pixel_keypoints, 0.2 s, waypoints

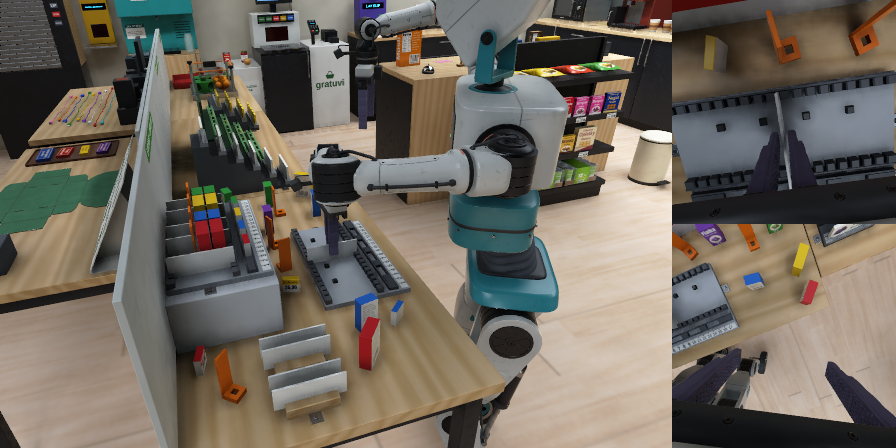R 95 -329 1441, 3 87 49, 22 -48 85, 128. L -10 64 1235, 3 87 49, -31 -46 83, 14. Base. Camera 706, -3 -87 -49

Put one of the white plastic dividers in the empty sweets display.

R530283499 L494475500493529503498540497 B500500500
